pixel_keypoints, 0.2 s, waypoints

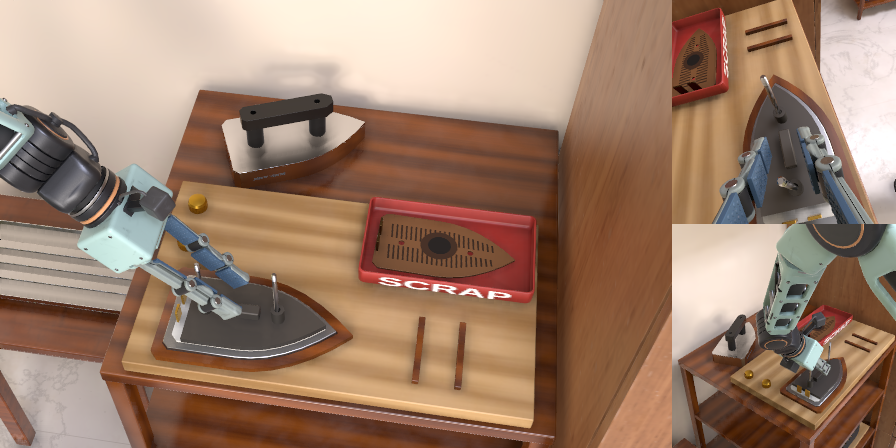R -129 76 1079, 64 54 54, -14 78 -61, 33. Base. Camera 1751, 1 -62 -79

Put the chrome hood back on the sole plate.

R293438445380490455372554449 B499500500
